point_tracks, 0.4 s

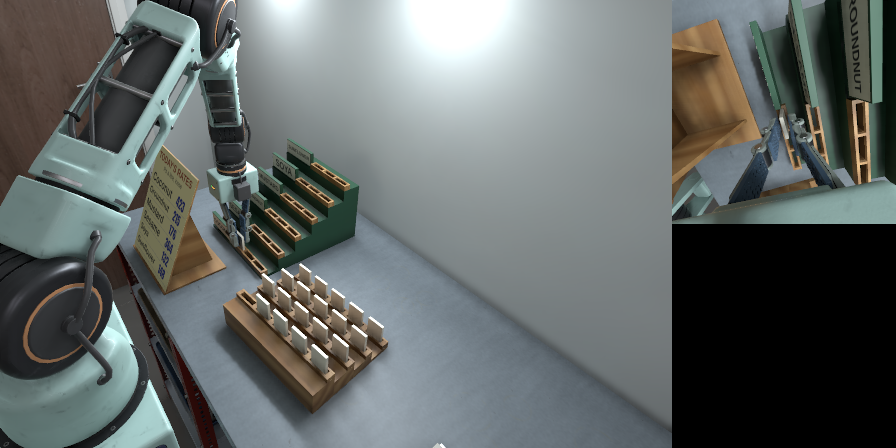R -236 28 982, -5 81 58, 77 -33 54, 17. Base. Camera 1511, 5 -81 -58
0: (233.6, 192.6, 0.913)
1: (231.4, 237.3, 0.972)
2: (245.1, 232.0, 0.992)
base: (0.000, 0.000, 0.000)

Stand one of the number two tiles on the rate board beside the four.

0: (233.4, 190.0, 0.909)
1: (230.3, 235.5, 0.967)
2: (245.9, 229.5, 0.990)
